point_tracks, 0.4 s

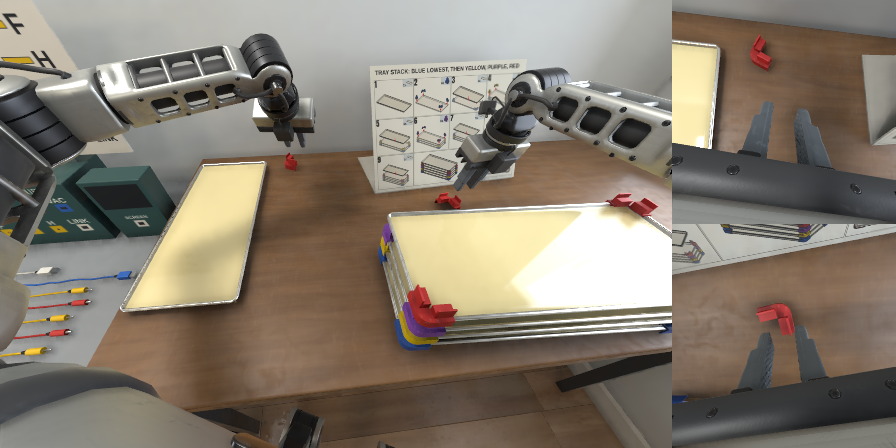R 297 -93 540, -5 53 85, 97 -18 17, 24. L -95 -193 549, 3 17 99, 100 4 -3, 24. Base. Camera 1281, 0 -70 -71
0: (498.2, 139.0, 0.438)
1: (456.2, 183.9, 0.536)
2: (473.0, 181.0, 0.544)
10: (281.1, 106.3, 0.431)
11: (303.5, 140.3, 0.548)
12: (284.8, 139.8, 0.550)
base: (0.000, 0.000, 0.000)

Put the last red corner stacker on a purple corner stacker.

0: (498.1, 138.8, 0.438)
1: (456.1, 183.7, 0.536)
2: (472.9, 180.9, 0.544)
10: (268.2, 110.9, 0.539)
11: (294.2, 139.4, 0.651)
12: (279.5, 137.6, 0.660)
